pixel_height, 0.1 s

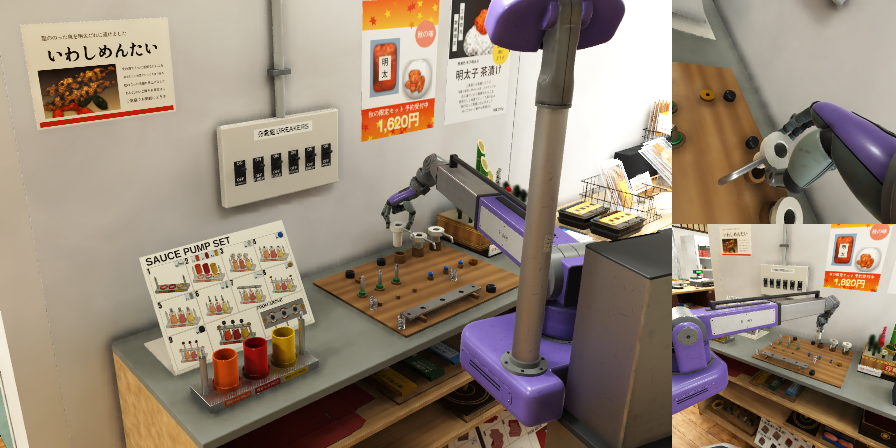R 198 779 2016, 0 100 0, -96 0 29, 47, tips 15 15 122, 24 77 123, 6 77 123, -8 28 66, -17 31 57. Base. Camera 925, 0 36 93, 100 0 0

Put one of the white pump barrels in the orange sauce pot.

R390220174500500500485t503531491i498482497m500483495r500500498l501499501 B500500500
